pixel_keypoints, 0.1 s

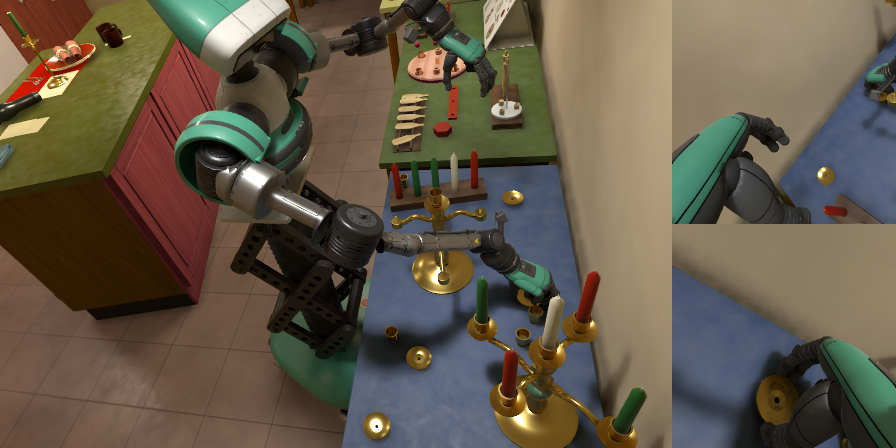R 470 172 1127, 22 68 70, 91 12 -40, 51, tips 15 11 124, 24 77 126, 6 78 126, -10 41 57, -22 41 52. L 312 -325 1114, 22 68 70, -83 -25 50, 73, tips 14 -3 124, 24 -91 126, 6 -91 125, -10 -40 66, -22 -39 59. Base. Camera 1022, -22 -68 -70

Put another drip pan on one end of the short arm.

R696557495680599493705605498t500510499i500494499m500495499r500500500l500501498 L627224500t500501500i500499500m500500500r500500500l500500500
